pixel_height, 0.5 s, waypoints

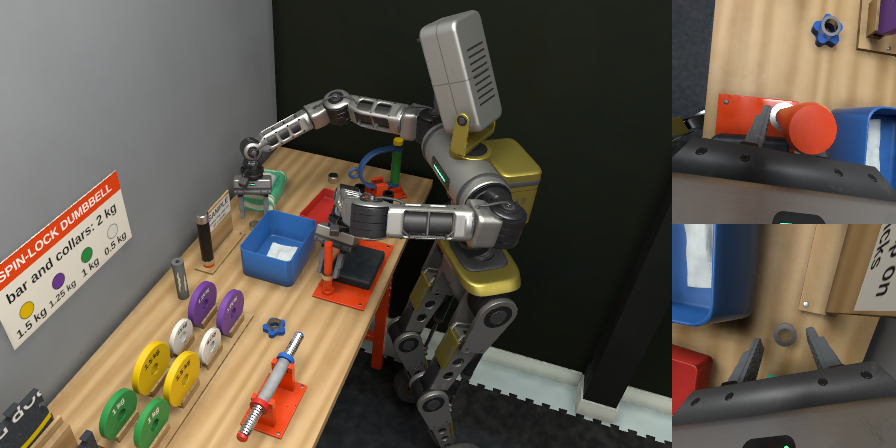R -229 1132 1488, 1 97 -26, -100 0 -5, 60. L 4 1101 1202, -22 88 -42, -89 0 46, 36. Base. Camera 1183, 1 62 79, 100 -2 0

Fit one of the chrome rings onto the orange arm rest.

R253213051 L327280045500500500522 B500500500
